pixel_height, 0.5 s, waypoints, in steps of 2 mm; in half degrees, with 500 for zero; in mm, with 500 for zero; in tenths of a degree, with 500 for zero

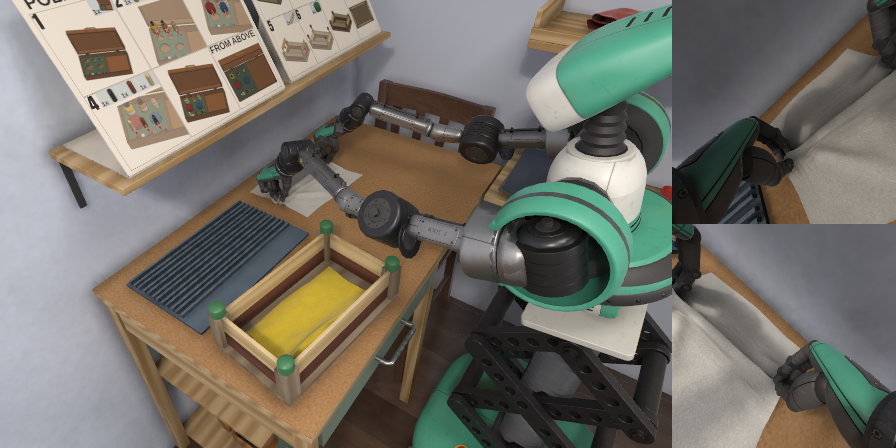R -29 765 1197, 1 100 1, -88 0 47, 0, tips 17 43 122, 23 51 124, 5 41 122, -10 41 57, -21 41 52. L -155 770 1017, 1 100 0, 74 -1 -67, 0, tips 16 -41 123, 23 -57 124, 7 -53 125, -10 -42 57, -22 -41 52. Base. Camera 1585, 0 65 76, 100 0 0

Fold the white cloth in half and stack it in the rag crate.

R325158411t501515493i498491496m500499497r499502499l500501499 L279197405500500500500t502480491i498506498m499510495r500499499l500500500 B500500500
